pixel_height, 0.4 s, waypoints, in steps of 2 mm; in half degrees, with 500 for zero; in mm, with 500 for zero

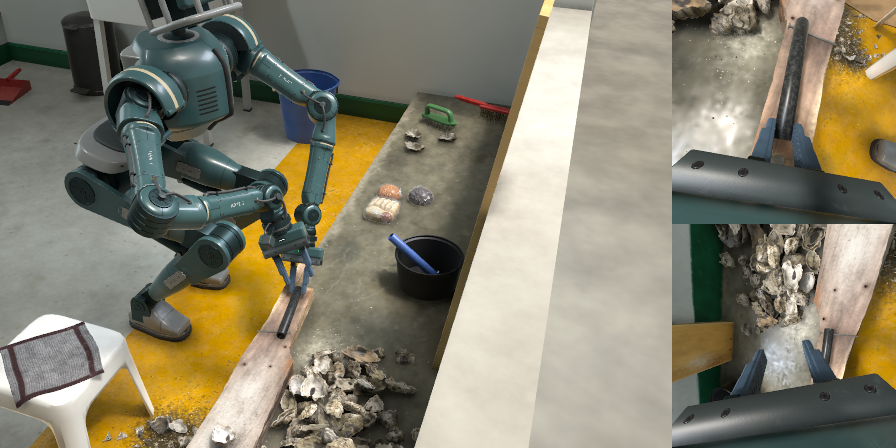R -72 1035 1329, 36 91 -22, -93 35 -9, 50. L -84 1221 1505, -12 83 -55, -98 0 21, 24. Camera 1453, 1 55 83, 100 -2 0

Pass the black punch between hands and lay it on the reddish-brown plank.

R298274209 L297288116500500500519
